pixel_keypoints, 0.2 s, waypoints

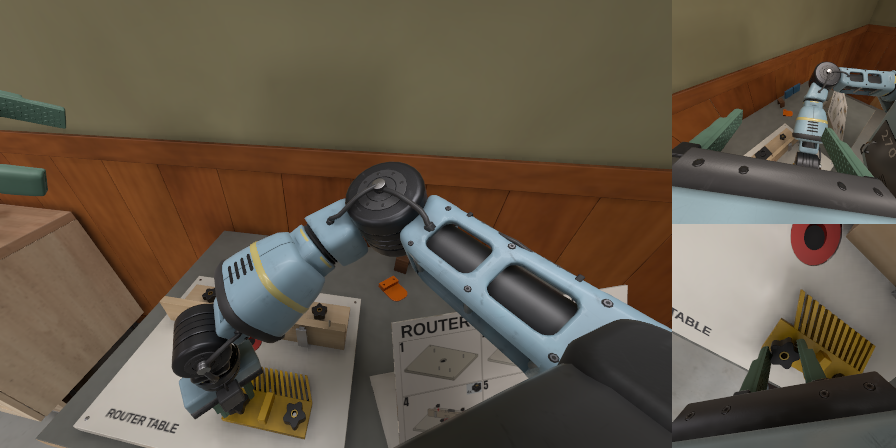R -184 327 462, -1 81 58, 79 -35 50, 37. L -262 -71 218, 74 2 67, 49 65 -57, 110. Base. Camera 593, 0 -82 -57

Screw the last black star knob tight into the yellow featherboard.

R386718497388767521416759475 L060298496 B500500500
